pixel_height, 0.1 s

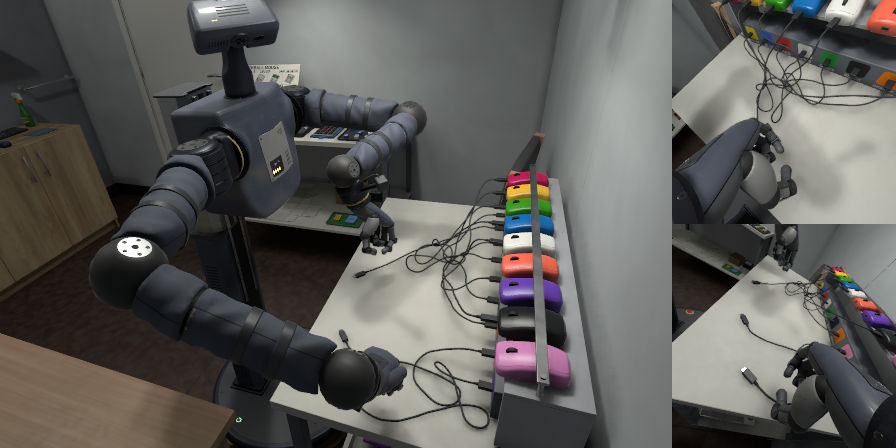R 4 623 462, -9 99 10, 54 -4 84, 9, tips 18 30 107, 18 64 108, 6 44 74, -10 41 66, -22 39 59. L 53 571 794, -10 89 -45, -74 -37 -57, 10, tips 17 -30 107, 18 -65 108, 6 -44 74, -10 -40 66, -21 -39 59. Base. Camera 672, -4 51 86, 100 8 0

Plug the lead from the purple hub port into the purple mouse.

R365393047500521500501t500500500i500501500m500500500r500500499l500500500 L377255101500500500501t500501500i500500500m500500500r500500500l500500499 B500500500
